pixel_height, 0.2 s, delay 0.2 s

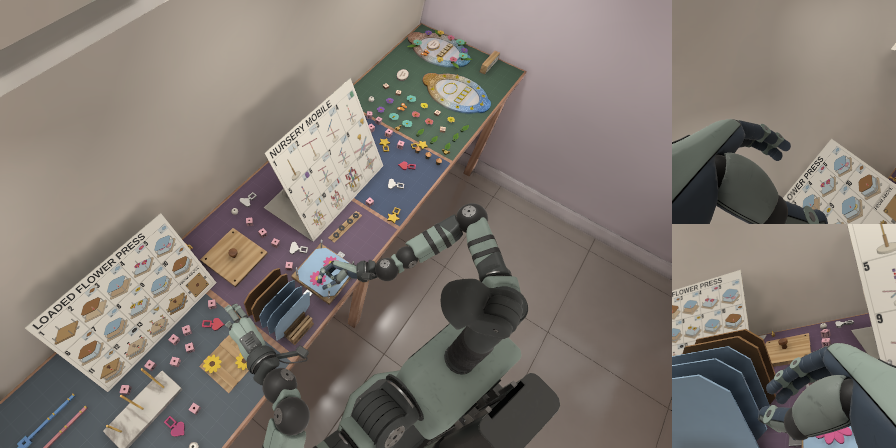R 14 1278 593, -73 42 -54, -61 -3 80, 11, tips 12 27 105, 19 51 106, 5 51 105, -8 34 55. L -181 1023 371, -41 74 53, 46 67 -58, 63, tips 13 -2 105, 20 -77 105, 5 -77 105, -8 -34 55. Base. Camera 1407, 4 84 54, 100 -4 0

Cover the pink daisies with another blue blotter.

R314291111489499504500t500500500i500500500m500500500r500500499 L231332385504499504501t500500500i500501500m500500500r500500500 B500500500
